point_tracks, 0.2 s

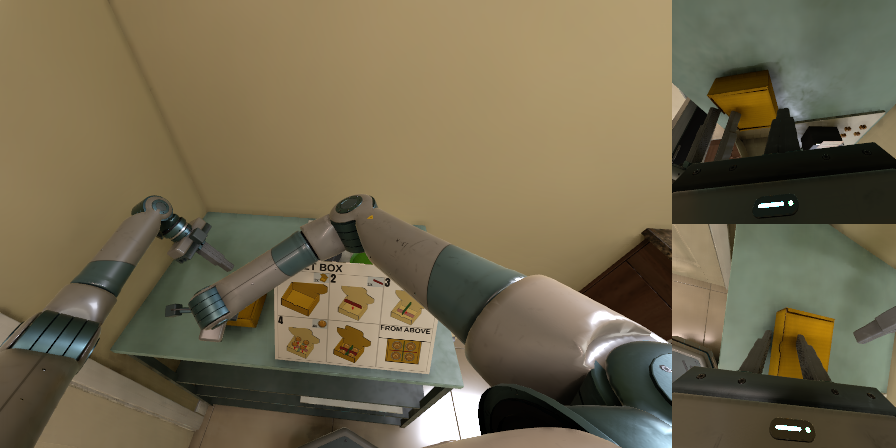R -327 267 724, -31 39 87, 9 -90 44, 46. L -343 136 792, 52 65 55, 9 -69 72, 0. Base. Camera 755, 0 -72 -69
0: (218.6, 311.4, 0.620)
1: (219.2, 327.1, 0.709)
2: (225.9, 303.0, 0.738)
10: (195.8, 242.9, 0.725)
11: (228.5, 263.2, 0.799)
12: (225.9, 268.3, 0.785)
base: (0.000, 0.000, 0.000)

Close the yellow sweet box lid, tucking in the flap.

0: (218.3, 310.5, 0.618)
1: (218.9, 326.4, 0.708)
2: (225.6, 302.4, 0.737)
10: (191.3, 237.8, 0.712)
11: (225.0, 258.9, 0.785)
12: (222.3, 264.0, 0.771)
